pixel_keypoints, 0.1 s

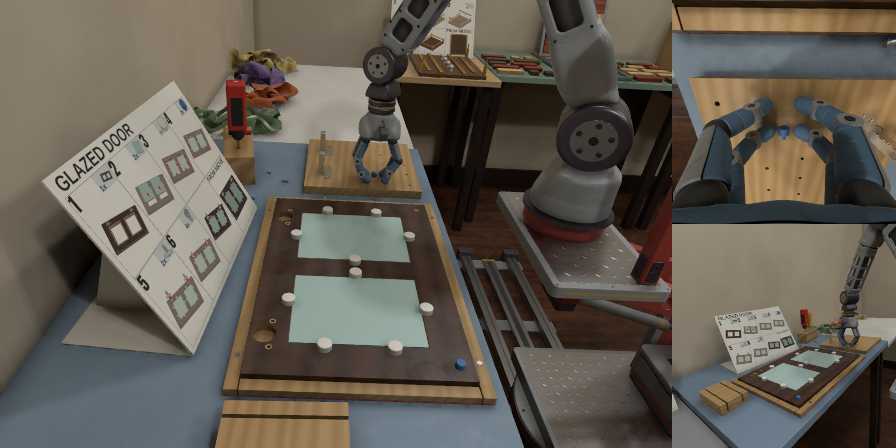R 91 -116 1148, -5 88 47, -100 -3 -6, 23, tips 18 -20 147, 18 19 146, -18 19 146, -18 -19 146. Base. Camera 1356, 5 -85 -53

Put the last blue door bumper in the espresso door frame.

R543352501546426500531426501t500502500i500499500m500500501r500500501 B500500500
